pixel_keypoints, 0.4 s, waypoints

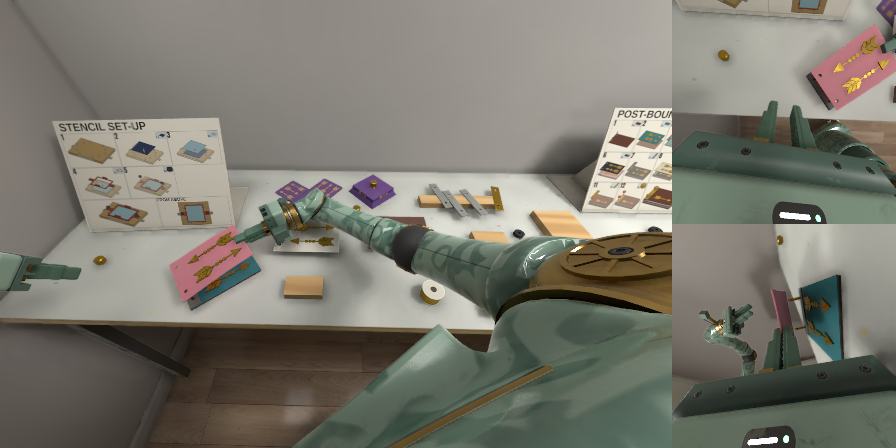R -236 39 598, -88 42 -21, 10 61 79, 1. L -478 84 423, 8 25 96, 98 13 -12, 19. Base. Head -34 47. Camera 538, 0 -68 -73

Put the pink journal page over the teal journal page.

R449495509404522515406528505 L129560499 B500500500
